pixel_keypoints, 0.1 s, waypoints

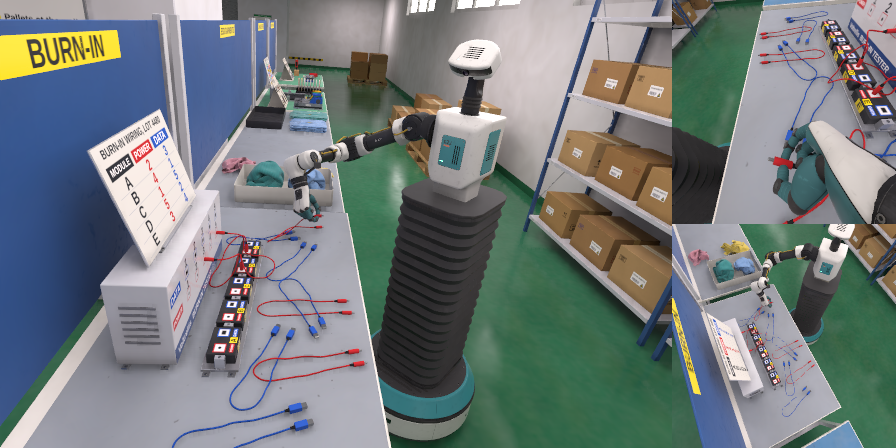R -68 -20 1557, 54 70 47, -27 67 -69, 0, tips 18 35 106, 20 56 107, 7 45 62, -10 43 56, -22 41 51. Base. Camera 1619, 8 -89 -44

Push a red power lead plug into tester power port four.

R454451479474485470473488476t502511495i501490495m500500500r500500500l501499501 B500500500
